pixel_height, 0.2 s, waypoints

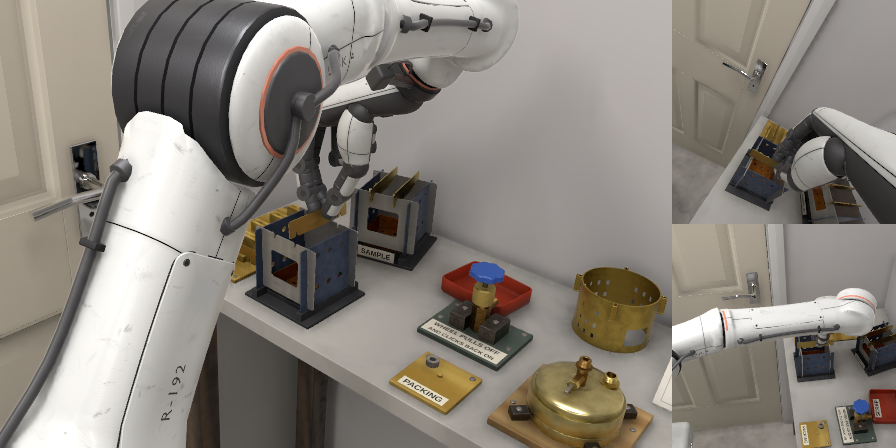R 6 389 839, -11 99 -4, -73 -5 69, 0, tips 21 59 176, 33 76 177, 9 76 177, -14 61 79, -31 59 72. Base. Camera 523, 2 45 90, 100 -5 0

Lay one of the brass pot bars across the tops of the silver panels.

R325204131502499503500t502518493i498489495m499489495r500500500l501500500
